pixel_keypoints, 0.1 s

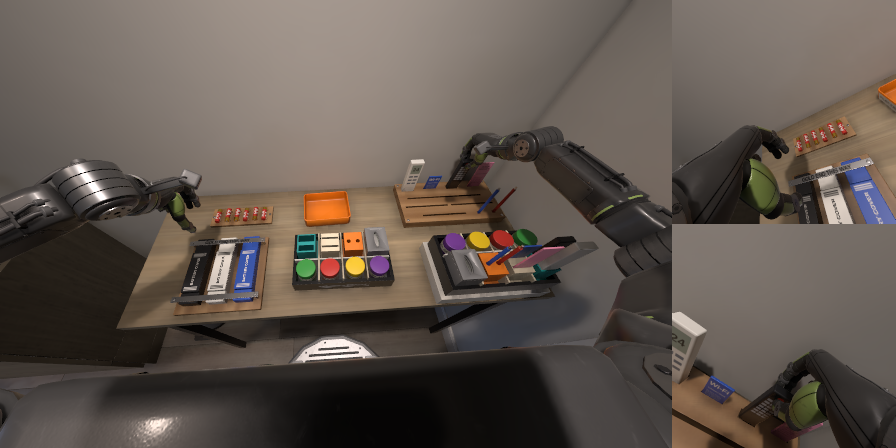R 414 -196 709, -2 38 93, -7 -92 38, 10, tips 15 33 124, 24 58 125, 7 58 125, -10 40 60, -21 40 55. L -335 -21 520, 0 56 83, 31 79 -53, 57, tips 15 -10 124, 24 -83 126, 7 -83 125, -10 -41 66, -22 -39 60. Base. Head -3 56. Camera 620, 0 -56 -83

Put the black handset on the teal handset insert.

R659349457633399467631392462t502520493i498491497m499492495r500500498l500500499 L322429500t500500500i500500500m500500500l500500500 B500500500 E500500
